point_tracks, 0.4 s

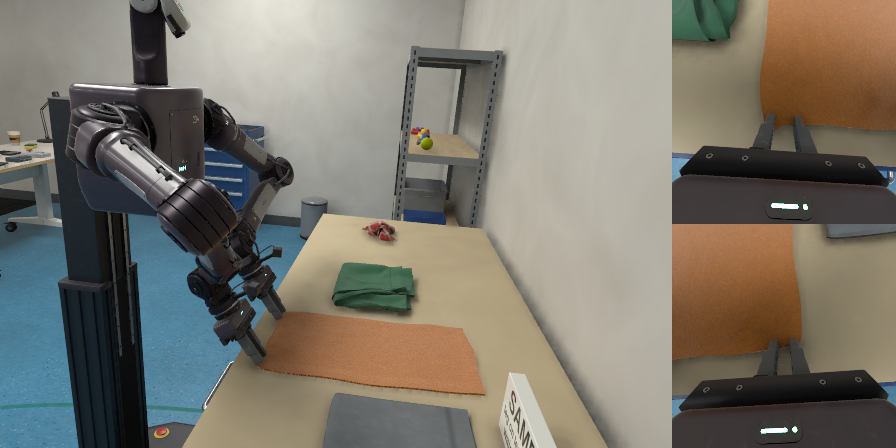R -174 296 1040, 51 84 18, -13 29 -95, 16. L -152 235 1237, 51 84 18, -13 28 -95, 26. Base. Camera 1417, 6 -95 -29
0: (228.6, 311.3, 1.018)
1: (260.1, 349.9, 1.058)
2: (255.4, 358.8, 1.023)
10: (254.0, 273.9, 1.215)
11: (275.9, 314.8, 1.215)
12: (280.2, 306.8, 1.259)
base: (0.000, 0.000, 0.000)

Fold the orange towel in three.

0: (230.2, 310.9, 1.024)
1: (260.5, 351.2, 1.056)
2: (257.8, 356.4, 1.035)
10: (253.9, 275.5, 1.211)
11: (276.7, 314.9, 1.219)
12: (279.4, 309.9, 1.246)
